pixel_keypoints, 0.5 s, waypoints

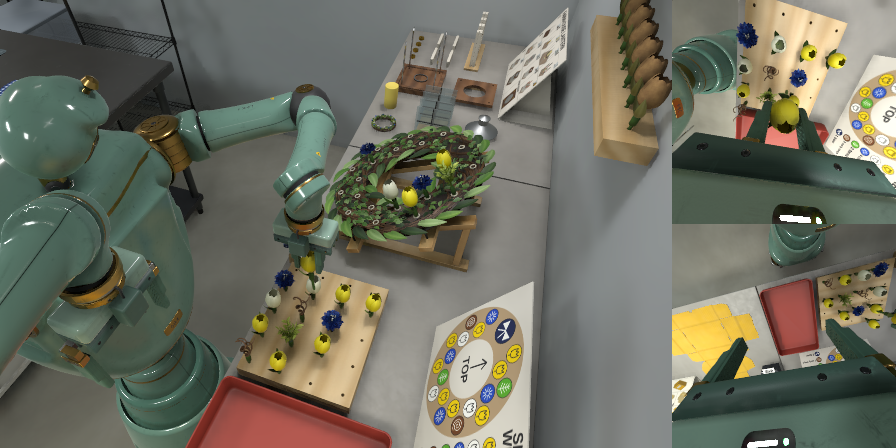R -266 149 594, 1 67 75, 35 -70 62, 110. L -53 78 888, 1 68 74, 94 24 -23, 34. Base. Camera 971, -1 -67 -75

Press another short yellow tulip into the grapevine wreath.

R261590500265734500327607500 L465366633486435615467431617
